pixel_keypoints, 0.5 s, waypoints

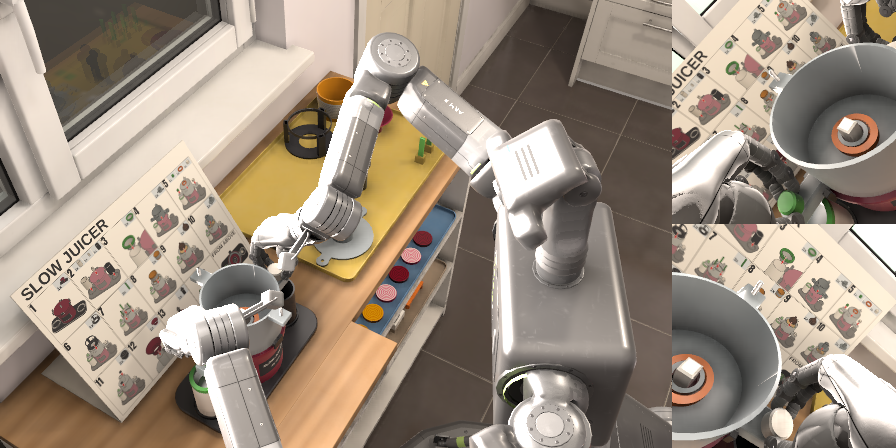R -106 81 1282, -1 67 75, -86 -39 33, 21, tips 15 30 124, 24 66 125, 6 65 125, -10 43 56, -22 42 51. L -210 210 1165, 0 67 74, 61 59 -53, 16, tips 15 -29 125, 24 -59 126, 6 -61 126, -10 -40 66, -21 -39 60. Base. Camera 1957, 0 -68 -74

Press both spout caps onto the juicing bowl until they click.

R437505504446575506434567502t503526490i497487496m500488496r500500500l500500500 L360631505374702508368690501t503470488i497514494m499515493r500500495l501499495 B500500500
